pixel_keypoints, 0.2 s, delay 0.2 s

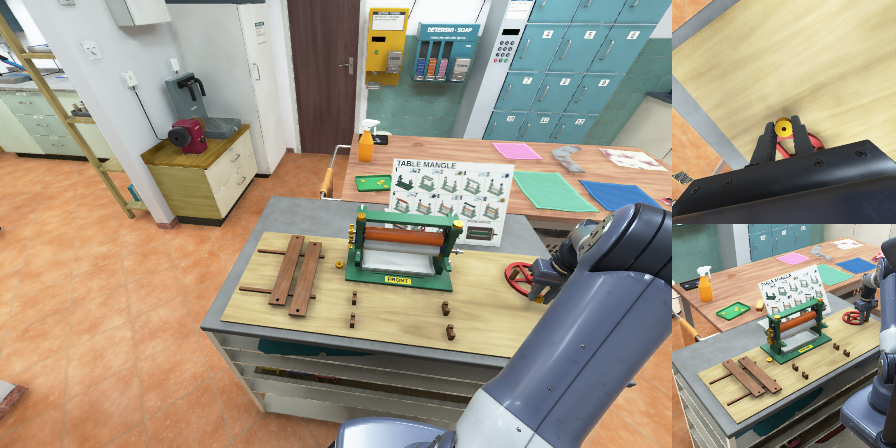R 552 199 696, 0 75 66, -95 -21 24, 23. Base. Camera 662, 0 -75 -66

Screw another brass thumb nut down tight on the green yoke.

R715525469695570487684575459 B500500500
